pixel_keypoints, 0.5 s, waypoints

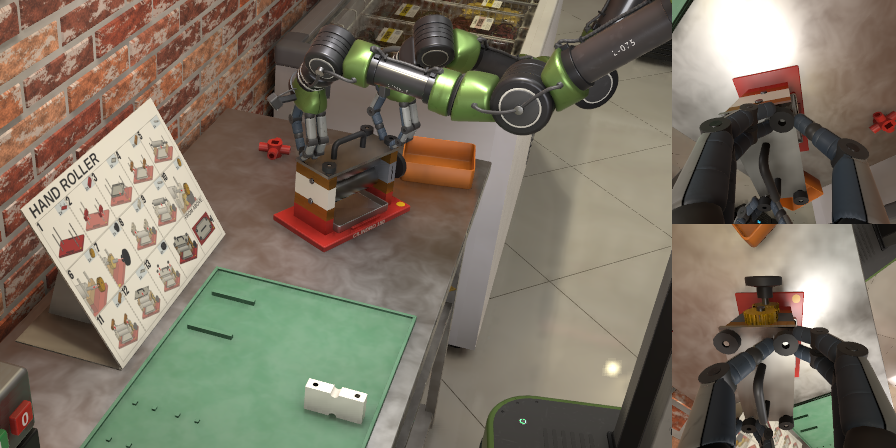R 108 -173 1858, -8 84 54, 75 41 -52, 19, tips 0 -18 145, 12 18 146, -12 17 146. L -59 -145 1792, -8 83 55, -47 -51 72, 19, tips 0 18 145, 12 -17 146, -12 -18 147. Base. Camera 1859, 7 -84 -54

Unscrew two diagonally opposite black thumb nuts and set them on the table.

R564265490552347488562353492t500510496i500490497m500491497 L473282488467365485473372491t500492497i500506498m500508498 B500500500
